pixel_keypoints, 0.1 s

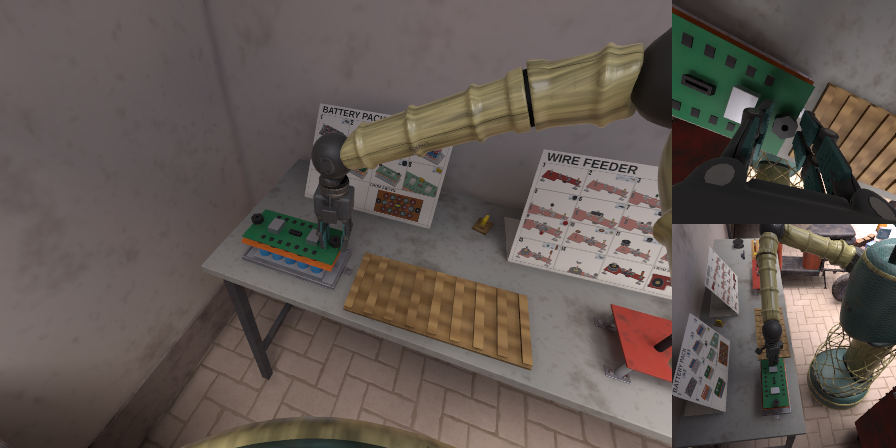R -2 35 770, 1 72 69, 97 15 -17, 37. Base. Camera 667, 0 -73 -69

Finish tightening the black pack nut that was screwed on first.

R497463498492518496504521501 B500500500
